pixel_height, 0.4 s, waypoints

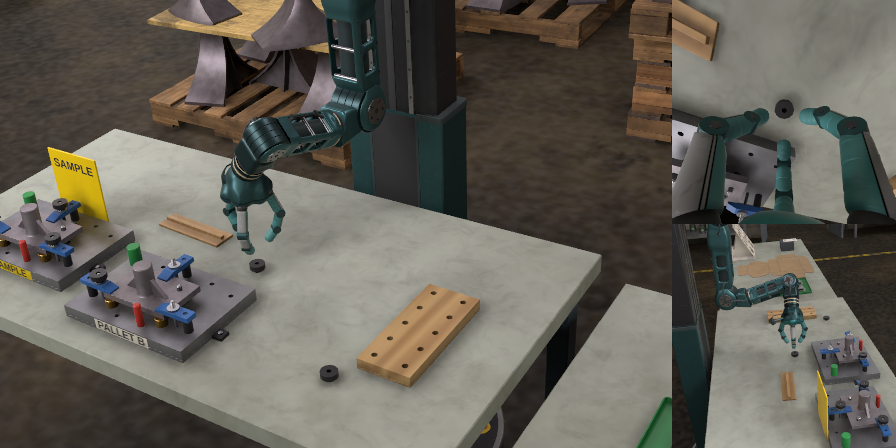R -238 1008 1621, 0 100 0, 76 0 -65, 43, tips 0 -29 153, 26 15 152, -26 15 153. Base. Camera 1080, -4 52 85, 100 8 0

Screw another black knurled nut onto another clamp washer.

R255261019500500500501i500500500m499500500 B500500500
